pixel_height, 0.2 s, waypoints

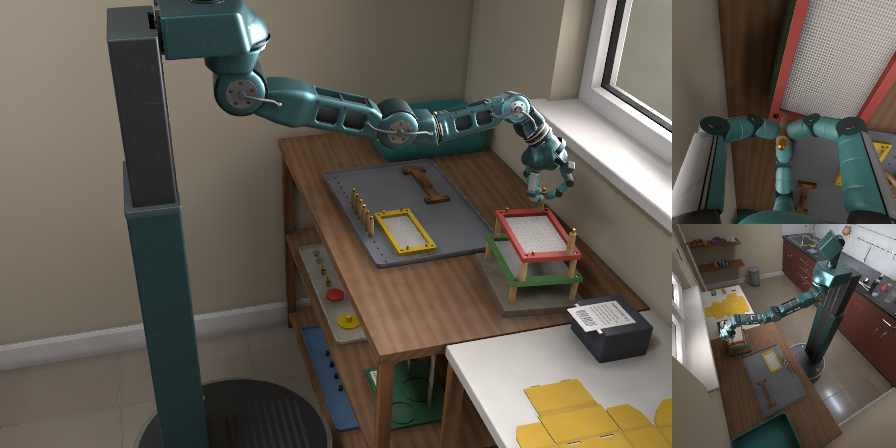R 482 877 1557, 10 99 -2, -98 11 14, 10, tips 0 -14 136, 11 6 136, -11 7 136. Base. Camera 1056, 0 52 85, 100 0 0

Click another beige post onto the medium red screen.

R541199178500500500501t500499500i501501500m499500500
